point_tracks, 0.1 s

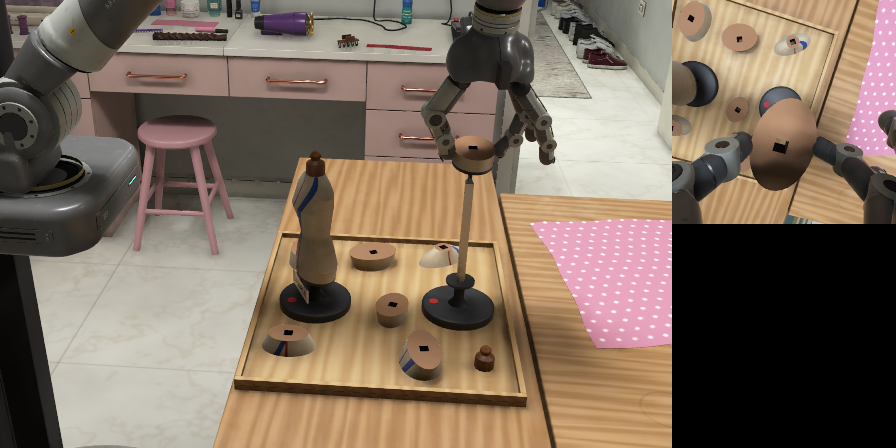R 196 -111 1170, -3 79 61, 99 -7 14, 54, tips 0 -41 176, 30 94 176, 0 36 178, -30 94 176. Camera 722, 1 -89 -46
0: (487.7, 65.4, 1.096)
1: (449.7, 144.6, 1.164)
2: (500.4, 141.8, 1.175)
3: (0.000, -0.041, 0.176)
4: (0.030, 0.094, 0.176)
5: (0.000, 0.036, 0.178)
6: (-0.030, 0.094, 0.176)

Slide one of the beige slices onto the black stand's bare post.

0: (486.5, 75.6, 1.102)
1: (453.9, 153.6, 1.171)
2: (494.4, 151.3, 1.180)
3: (0.000, -0.026, 0.173)
5: (0.000, 0.014, 0.172)
